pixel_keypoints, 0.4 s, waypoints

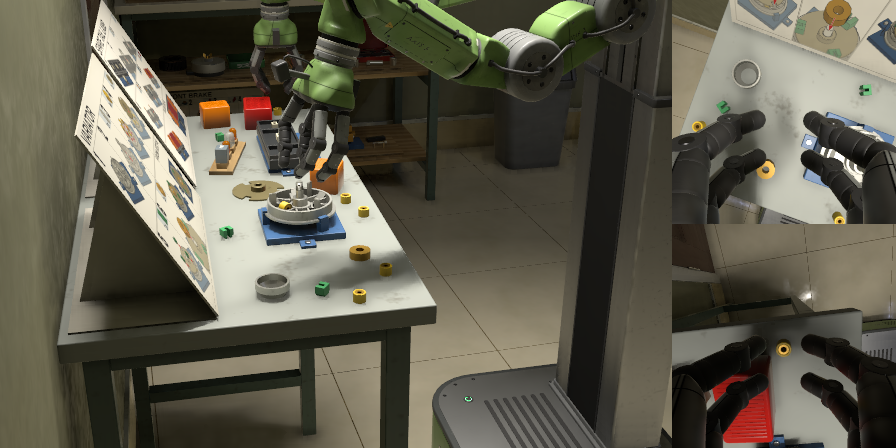R -129 -303 2027, 0 89 45, 100 -4 8, 28, tips 18 -22 147, 18 22 146, -18 22 147, -18 -22 147. L -46 -83 1313, -28 93 23, -50 -34 80, 30, tips 18 23 147, 18 -23 147, -18 -23 147, -18 23 147. Base. Camera 605, -1 -91 -40

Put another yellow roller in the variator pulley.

R439226508432305511450305508t500501499i500500500m500500500r500500500 L491289500458402501476420499t500500499i500500500m500500500r500500500 B500500500
